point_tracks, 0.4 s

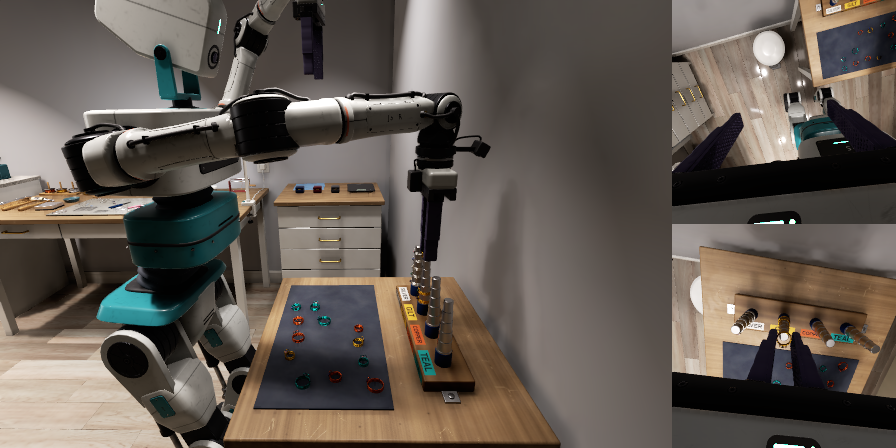R 180 53 671, 2 95 32, -2 32 -95, 21. L -56 -391 885, 2 95 31, -12 31 -94, 128. Base. Camera 420, -2 -95 -31
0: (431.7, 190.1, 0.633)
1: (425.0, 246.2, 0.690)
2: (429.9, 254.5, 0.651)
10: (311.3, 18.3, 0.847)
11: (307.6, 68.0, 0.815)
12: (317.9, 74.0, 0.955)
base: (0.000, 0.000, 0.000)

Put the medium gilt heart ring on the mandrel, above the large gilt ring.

0: (429.9, 211.4, 0.646)
1: (424.7, 266.9, 0.693)
2: (427.0, 271.5, 0.674)
10: (311.3, 18.3, 0.847)
11: (307.6, 68.0, 0.815)
12: (318.0, 74.0, 0.955)
